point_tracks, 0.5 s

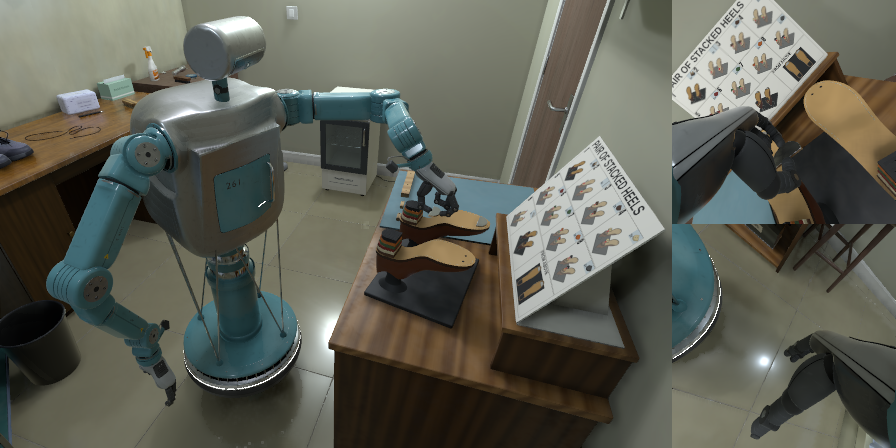R -535 485 1164, -48 60 64, 70 70 -14, 96, tips 15 -12 123, 21 106 124, 4 106 125. L 259 -23 1005, 1 84 54, -89 -23 38, 10, tips 17 -29 106, 18 -64 108, 7 -44 63. Base. Camera 1476, 1 -83 -55
0: (165.5, 369.4, 1.088)
1: (145.4, 369.2, 1.172)
2: (169.8, 398.5, 1.156)
3: (0.015, -0.012, 0.123)
4: (0.021, 0.106, 0.124)
5: (0.004, 0.106, 0.125)
10: (440.8, 172.0, 0.940)
11: (428.9, 212.9, 1.011)
12: (440.2, 215.4, 0.999)
13: (0.017, -0.029, 0.106)
14: (0.018, -0.064, 0.108)
15: (0.007, -0.044, 0.063)
base: (0.000, 0.000, 0.000)

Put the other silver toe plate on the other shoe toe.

0: (165.4, 369.4, 1.088)
1: (145.3, 369.2, 1.173)
2: (169.7, 398.5, 1.156)
10: (455.6, 200.2, 0.861)
11: (444.3, 243.0, 0.929)
12: (452.6, 245.2, 0.921)
13: (0.017, -0.032, 0.105)
14: (0.019, -0.059, 0.106)
